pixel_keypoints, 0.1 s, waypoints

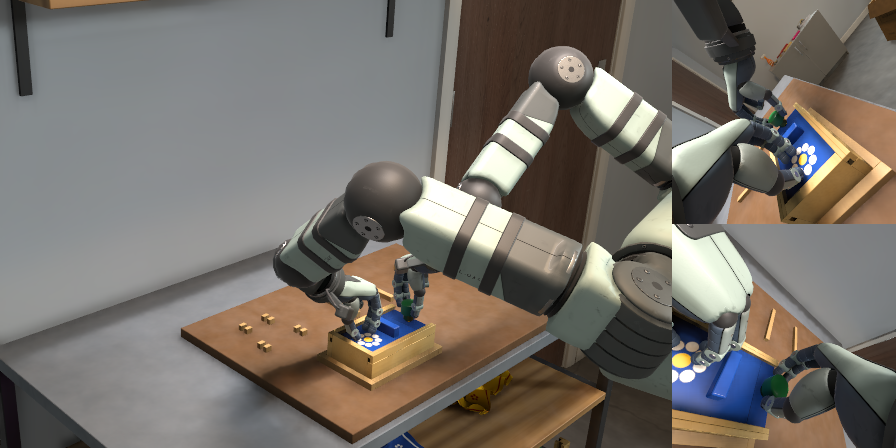R 120 132 1470, -5 92 38, -37 -37 85, 25, tips 13 20 105, 20 58 105, 5 58 105, -8 36 47. L 42 166 1414, 11 85 51, -70 43 -57, 14, tips 13 -26 104, 20 -53 105, 6 -52 105, -8 -34 55. Base. Camera 771, 4 -92 -38

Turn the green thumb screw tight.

R578519501585627505559612497t500498500i500503500m500503500r500499501 L518564500517667499534649501t500504501i500500500m500500500r500500500 B500500500
